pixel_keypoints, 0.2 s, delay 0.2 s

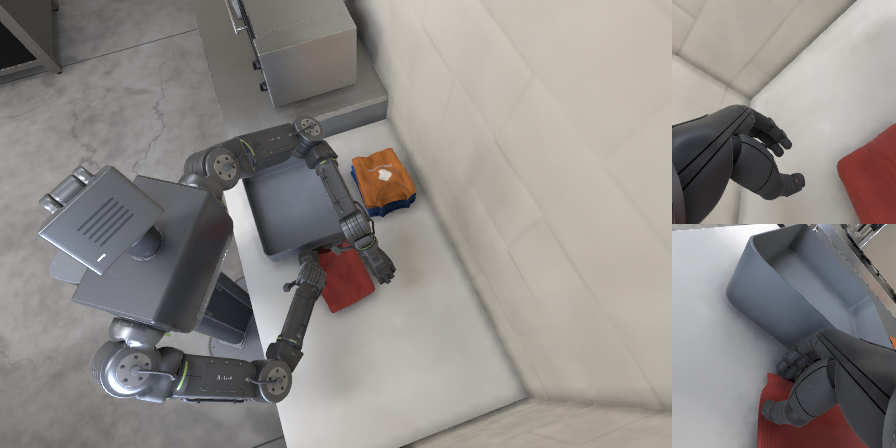R -96 146 1246, 6 42 91, -25 -87 42, 35, tips 12 15 104, 18 63 106, 4 63 105, -11 64 102, -23 65 92. L 122 148 1103, 16 38 91, -56 -73 40, 29, tips 13 -19 104, 18 -61 105, 3 -60 105, -11 -61 102, -23 -62 91. Base. Camera 1208, -5 -40 -92

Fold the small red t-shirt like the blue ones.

R465545501471572504469556498t500509501i500490500m500491500r500492500l500491500 L537556500t500500500i500500500m500500500r500501500l500500501 B500500500
